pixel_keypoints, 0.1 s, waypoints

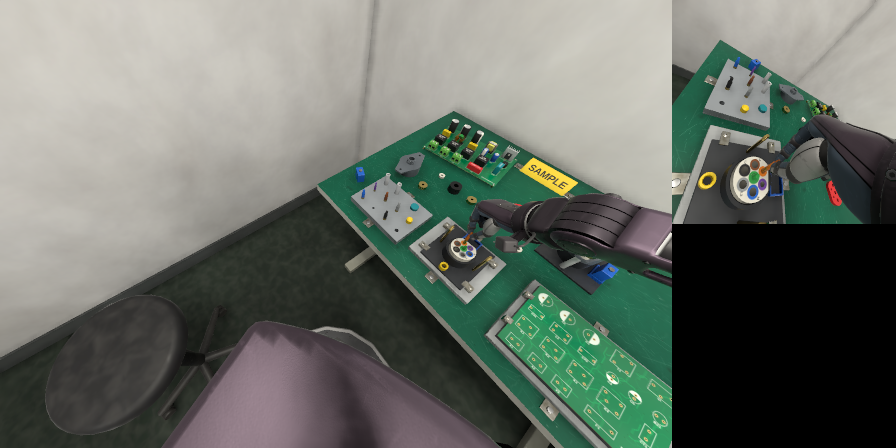R 291 18 475, 0 54 84, -12 -83 54, 0, tips 13 32 105, 14 45 106, 5 37 59, -8 34 52, -18 34 47. Base. Camera 1255, 0 -54 -84

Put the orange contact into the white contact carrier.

R669464520635522515631510515t500505498i501495498m500500501r500500500l500500500 B500500500
